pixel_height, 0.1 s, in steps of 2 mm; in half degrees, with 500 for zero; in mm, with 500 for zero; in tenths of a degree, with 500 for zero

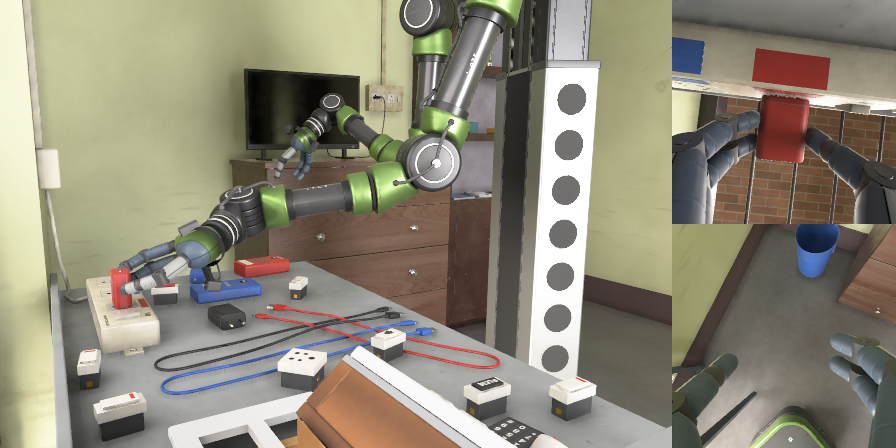R -143 99 1601, -44 87 21, 52 6 85, 82, tips 0 -50 145, 12 49 146, -12 49 146. L -315 212 775, -82 38 -43, 47 3 -88, 37, tips 0 25 144, 12 -28 146, -12 -29 146. Base. Camera 1003, 0 16 99, 100 0 0

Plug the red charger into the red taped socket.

R288173452500500500501t500500500i500500500m500500500 L132279398500499501503t500502500i500498500m500498500 B500500500
